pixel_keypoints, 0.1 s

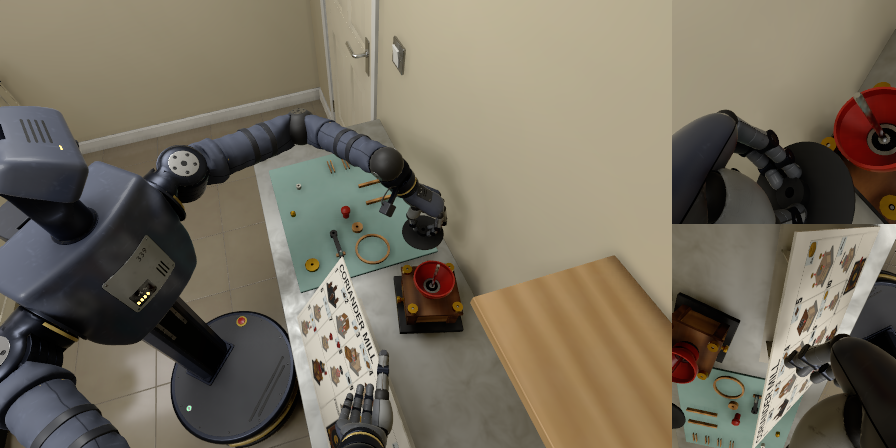R 71 248 610, 19 -65 74, -3 74 67, 96, tips 15 -12 123, 21 106 124, 4 106 125, -13 107 122, -28 104 102. L 220 11 937, 7 57 82, -97 -15 19, 18, tips 15 -29 124, 24 -62 126, 6 -62 125, -10 -43 56, -22 -42 51. Base. Camera 1019, -7 -57 -82

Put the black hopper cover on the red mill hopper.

R534846500t500500500r500500500 L604471426590516433601519436t503478492i497514495m500509496r500500500l500500500 B500500500
